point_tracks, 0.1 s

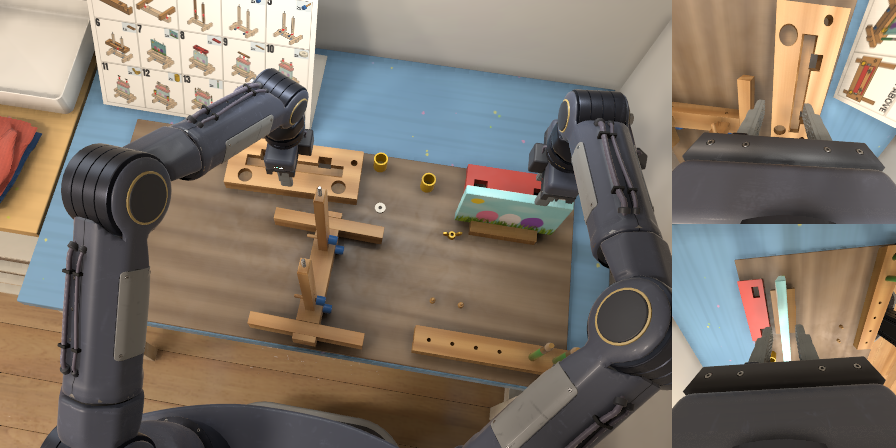R 331 -58 1060, 1 35 94, -17 92 -35, 32. L -82 -104 1172, 1 35 94, 14 -93 34, 53. Base. Camera 1166, -1 -35 -94
0: (566.7, 152.8, 0.948)
1: (543.6, 172.4, 1.069)
2: (541.8, 201.6, 1.051)
10: (283.0, 131.4, 1.060)
11: (292.1, 145.4, 1.185)
12: (285.2, 182.5, 1.160)
base: (0.000, 0.000, 0.000)

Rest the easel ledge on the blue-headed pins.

0: (566.6, 152.8, 0.948)
1: (543.6, 172.4, 1.069)
2: (541.8, 201.6, 1.051)
10: (283.6, 138.5, 1.084)
11: (292.7, 151.6, 1.209)
12: (285.6, 187.9, 1.184)
